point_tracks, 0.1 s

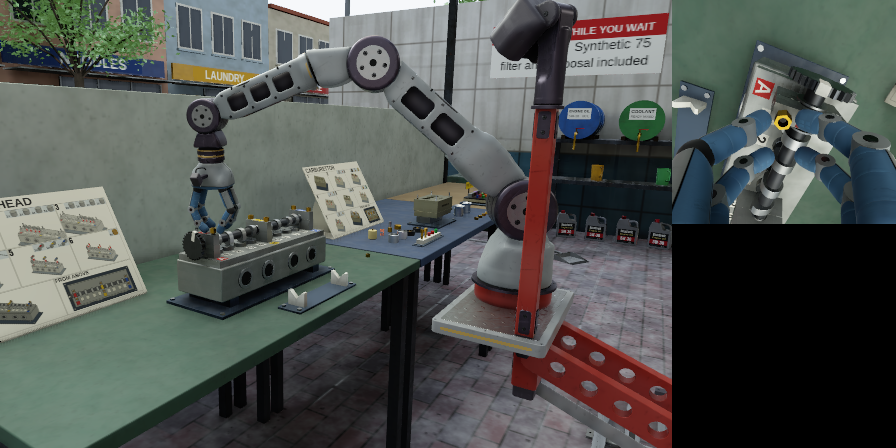R -282 2 1169, 0 96 27, -98 -5 17, 19, tips 19 -18 147, 18 18 146, -18 17 146, -18 -17 146. Base. Camera 441, 2 -98 -20
0: (211.3, 173.3, 1.137)
1: (222.7, 224.4, 1.166)
2: (206.9, 223.6, 1.173)
3: (0.019, -0.018, 0.147)
4: (0.018, 0.018, 0.146)
5: (-0.018, 0.017, 0.146)
6: (-0.018, -0.017, 0.146)
base: (0.000, 0.000, 0.000)

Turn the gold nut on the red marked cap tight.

0: (209.4, 173.4, 1.137)
1: (219.6, 223.6, 1.175)
2: (202.3, 224.6, 1.162)
4: (0.018, 0.018, 0.147)
